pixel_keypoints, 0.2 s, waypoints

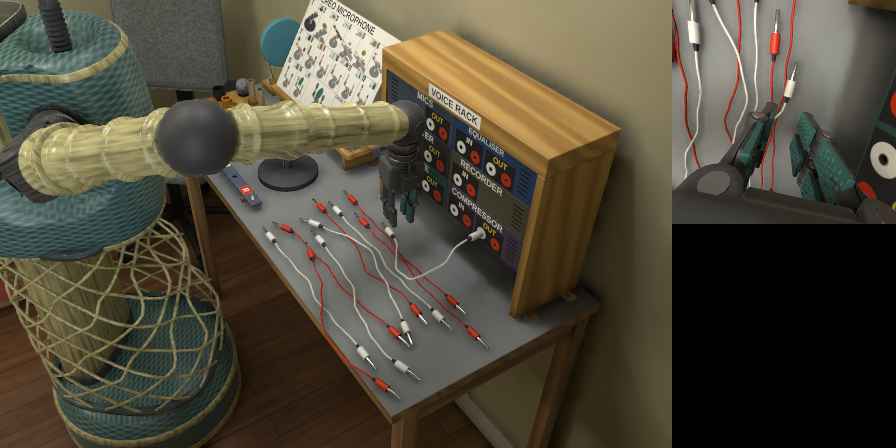R 138 -26 1463, 2 75 66, 94 -25 26, 28. Camera 1827, -3 -76 -65

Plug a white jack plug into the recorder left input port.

R561425517548494517568486517
